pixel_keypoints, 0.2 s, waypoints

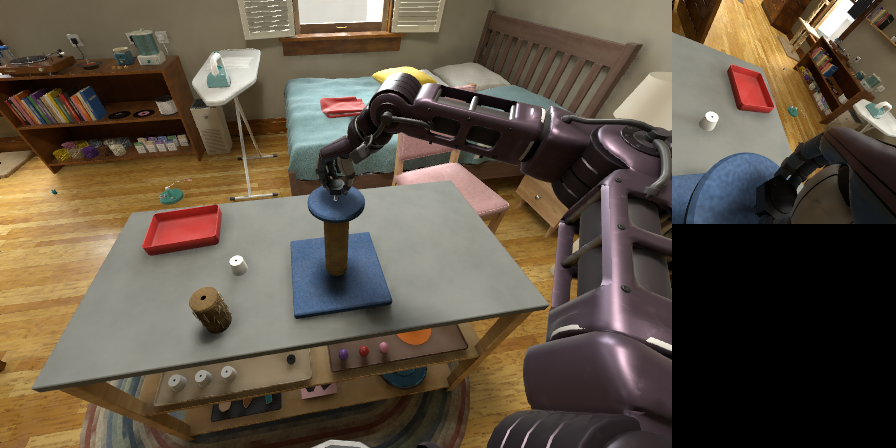R 0 -75 537, 1 72 70, -80 -41 43, 30, tips 13 19 104, 18 62 105, 3 62 105, -11 57 102, -23 58 92. Base. Camera 1393, -1 -72 -70

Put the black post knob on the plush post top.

R499360506506450511492441499t501512497i500492499m500495499r500500500l500500500 B500500500
